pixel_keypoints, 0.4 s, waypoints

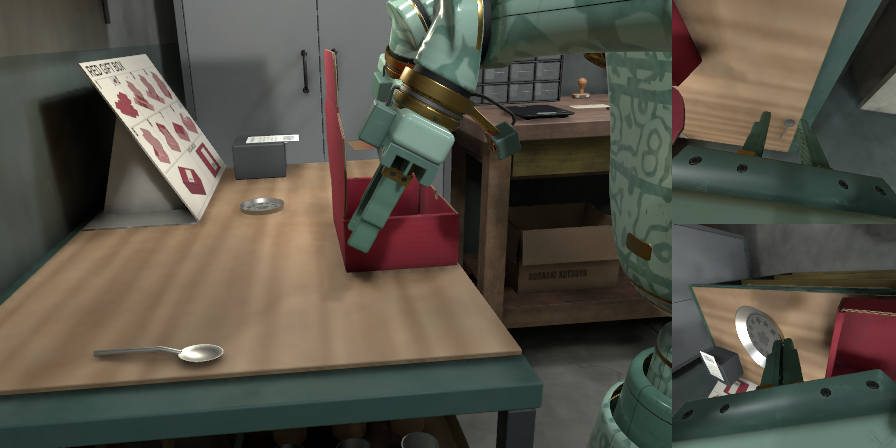R 93 -148 952, -10 70 71, 27 71 -65, 2. L 25 5 548, -44 85 29, -2 32 -95, 35. Base. Camera 1163, -4 -95 -32

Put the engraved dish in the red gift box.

R572259332555373338560382338 L586338500 B500500500
